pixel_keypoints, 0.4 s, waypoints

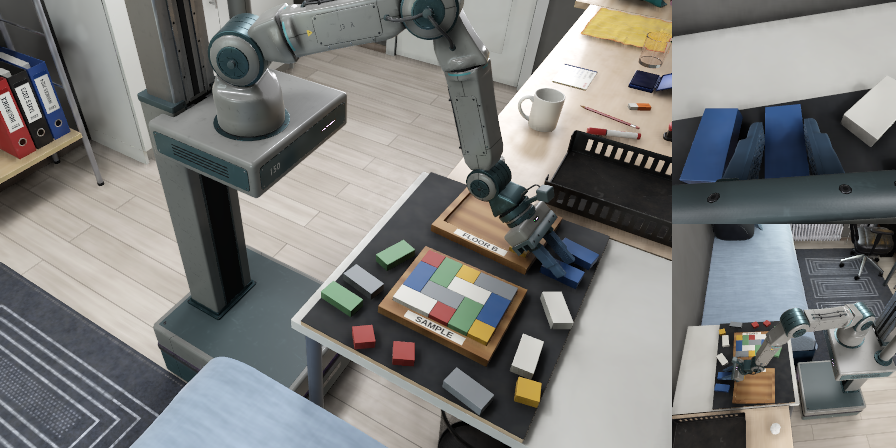R 449 80 1120, 66 75 0, -62 53 -58, 36. Base. Camera 852, 0 -74 -67

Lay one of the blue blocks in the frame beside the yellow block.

R686483492730541491720563494 B500500500
